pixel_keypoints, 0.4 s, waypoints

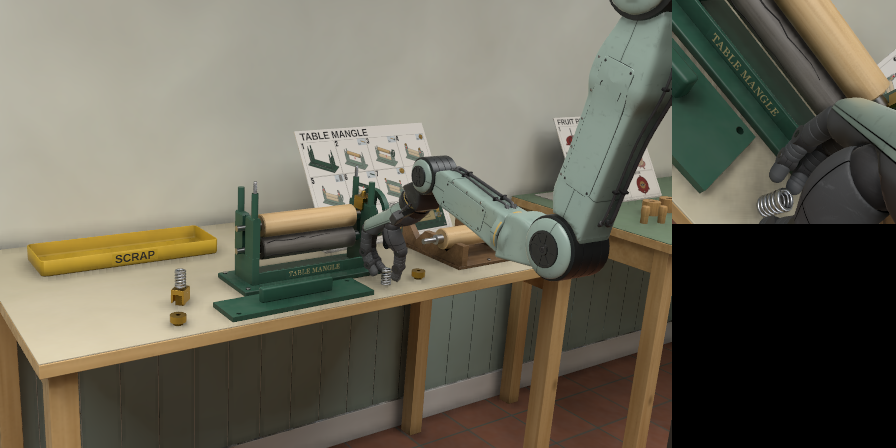R 105 95 1634, 8 92 39, -68 -24 69, 33, tips 20 30 149, 31 82 150, 8 82 150, -13 50 74. Base. Camera 558, 5 -96 -27

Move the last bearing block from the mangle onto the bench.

R547466495560552494540540497t500500500i500500500m500501500r500498505 B500500500
